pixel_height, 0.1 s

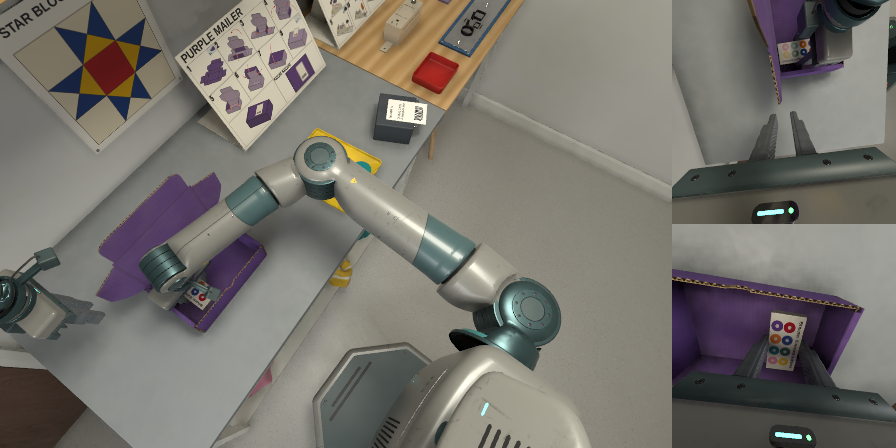R -339 892 225, -16 98 10, -56 0 -83, 54. L -476 740 137, 6 99 9, 83 0 -56, 24. Base. Camera 911, 1 91 41, 100 -1 0

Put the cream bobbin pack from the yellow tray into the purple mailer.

R192287019500500500490 L089312171500500500500 B500500500
